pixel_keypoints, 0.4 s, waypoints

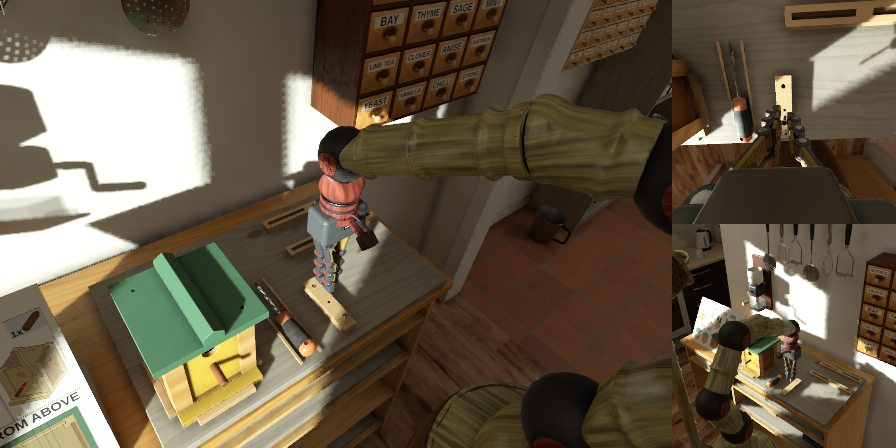R -12 101 829, -10 74 67, 79 -36 51, 9. Base. Camera 739, 10 -73 -67

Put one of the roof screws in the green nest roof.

R501471447491550454500542451 B500500500
